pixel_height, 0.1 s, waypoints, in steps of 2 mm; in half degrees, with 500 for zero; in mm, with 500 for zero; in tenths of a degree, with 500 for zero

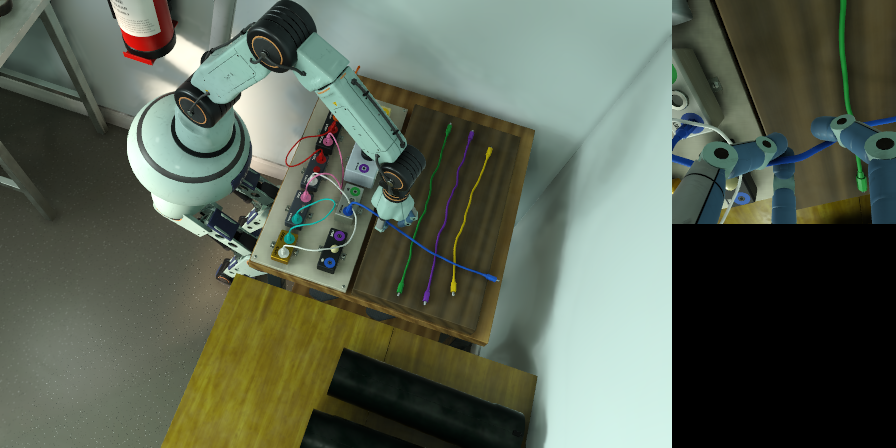R 222 1304 627, 3 100 -1, 44 -2 -90, 16, tips 0 -6 145, 29 17 147, -7 4 146. Base. Camera 2196, 7 90 43, 100 -8 0

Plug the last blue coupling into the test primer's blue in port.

R395224452498522497485t500502499i500500500m505497497 B500500500
